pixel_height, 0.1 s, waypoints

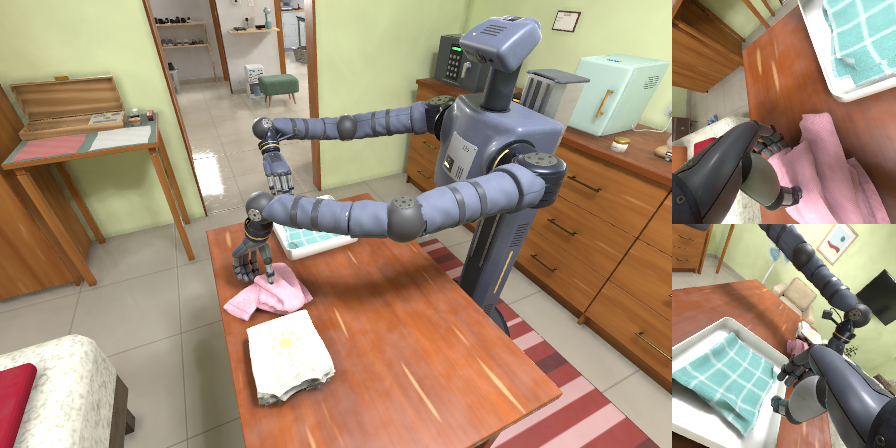R -159 551 896, 9 98 -18, 40 -20 -89, 22, tips 15 28 124, 21 65 125, 4 65 125, -12 66 122, -28 68 109. L -196 629 609, 17 91 -38, 70 -39 -60, 59, tips 15 -9 124, 21 -83 125, 4 -84 125, -13 -85 122, -28 -86 109. Base. Camera 679, 0 60 80, 100 0 0

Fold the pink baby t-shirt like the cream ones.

R286194127500500501501t500500500i500500500m500501500r500500500l500500500 L261275051500500500487t500493500i500507500m500507500r500506500l500505500 B500500500
